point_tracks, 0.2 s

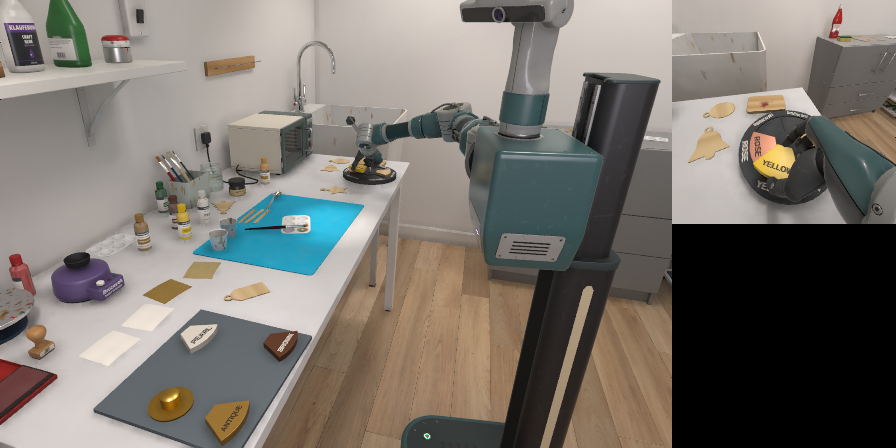R 93 -221 1699, -40 57 72, 73 -27 62, 33, tips 16 13 124, 15 78 125, 6 45 63, -10 43 56, -22 42 51. Base. Camera 554, 1 -91 -41
0: (373.8, 143.2, 1.613)
1: (354.4, 166.5, 1.683)
2: (364.2, 163.8, 1.716)
3: (0.016, 0.013, 0.124)
4: (0.015, 0.078, 0.125)
5: (0.006, 0.045, 0.063)
6: (-0.010, 0.043, 0.056)
7: (-0.022, 0.042, 0.051)
base: (0.000, 0.000, 0.000)

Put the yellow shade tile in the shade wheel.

0: (373.2, 146.5, 1.617)
1: (355.4, 169.2, 1.693)
2: (362.6, 167.2, 1.716)
3: (0.017, 0.024, 0.123)
4: (0.016, 0.068, 0.124)
6: (-0.011, 0.043, 0.056)
